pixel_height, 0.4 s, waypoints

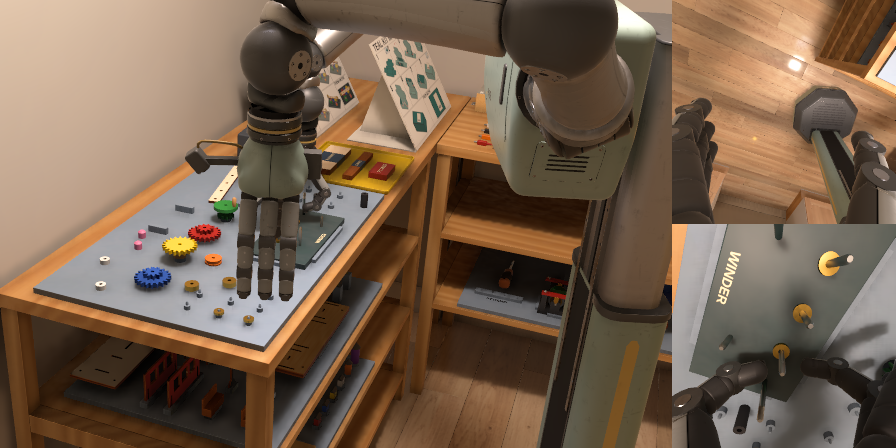R -38 756 1629, -4 100 -1, -98 -4 -19, 27, tips 0 -23 129, 23 103 129, 0 22 131, -23 98 133. L -47 479 911, 0 100 0, 1 0 100, 126, tips 0 76 145, 23 -74 147, 0 -74 147, -23 -74 147. Base. Camera 806, 3 43 90, 100 -6 0

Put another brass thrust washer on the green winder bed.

R291197097500463500501t500499500i500500500m500499500r500504496 L270253327 B500500500
